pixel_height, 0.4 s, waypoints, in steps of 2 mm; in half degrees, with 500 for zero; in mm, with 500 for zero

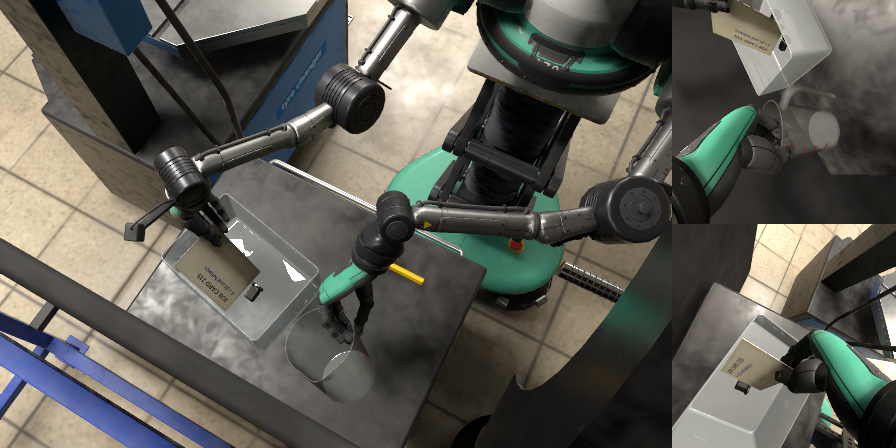R -241 947 376, 39 87 -31, -65 50 57, 0, tips 15 43 124, 19 52 125, 5 53 125, -12 45 119, -27 51 109. L 6 923 208, 17 67 -73, 92 -36 -11, 0, tips 19 -43 122, 21 -56 124, 3 -50 124, -12 -47 120, -28 -52 109. Camera 1826, -2 92 39, 100 3 0

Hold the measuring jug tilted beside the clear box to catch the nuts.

R212239439t507527487i500483492m500491496r500499499l500501500 L339321450489508480500t495467479i499520490m503512493r500502499
